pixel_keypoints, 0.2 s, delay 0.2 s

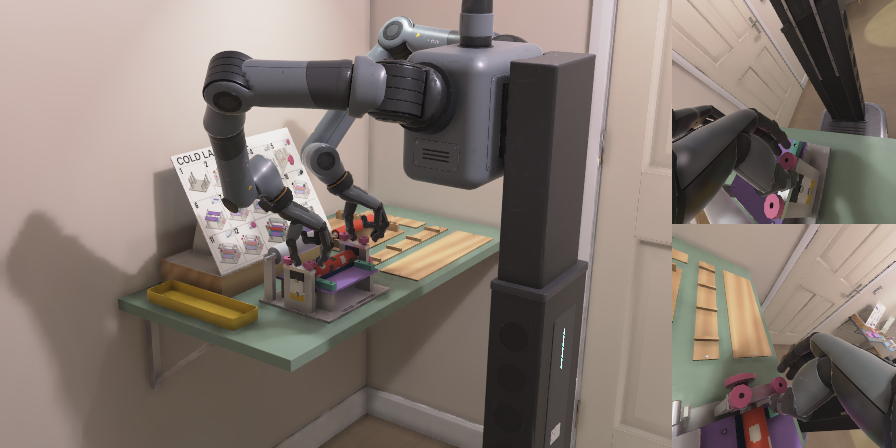R 67 25 2098, 0 95 31, 99 -5 16, 32, tips 17 22 123, 26 71 124, 6 71 125, -13 40 66. L -60 78 1939, 0 95 31, -98 6 -17, 32, tips 17 -22 123, 26 -71 125, 6 -71 125, -13 -40 66. Base. Camera 799, 0 -95 -31

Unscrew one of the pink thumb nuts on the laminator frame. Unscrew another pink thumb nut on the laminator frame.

R528443500521512509536518491t500500500i500501500m500500500r500501499 L473474501464546512483555489t500500500i500500500m500500500r500500499 B500500500
